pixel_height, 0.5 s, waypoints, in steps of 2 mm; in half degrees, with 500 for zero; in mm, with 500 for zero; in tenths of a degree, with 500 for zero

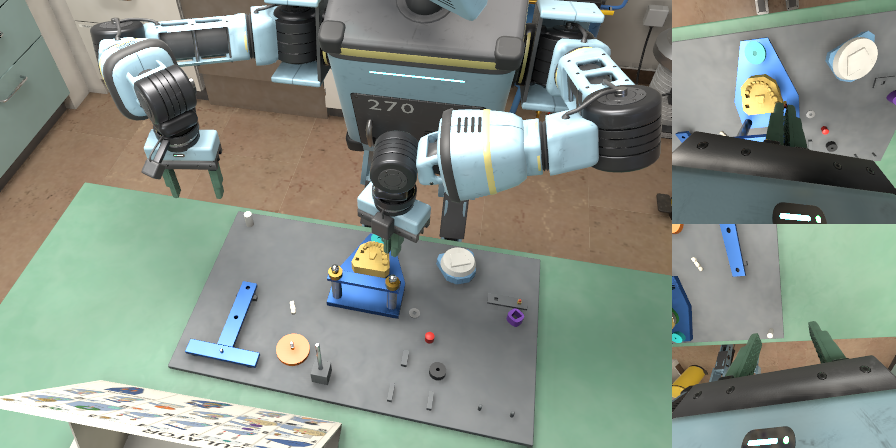R -280 758 715, 0 100 0, -100 0 7, 67. L 59 834 635, 1 100 1, 83 0 -55, 4. Base. Camera 1843, -4 77 64, 100 5 0

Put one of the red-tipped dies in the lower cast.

R196189542500500500500 L359243498500500501502 B500500500
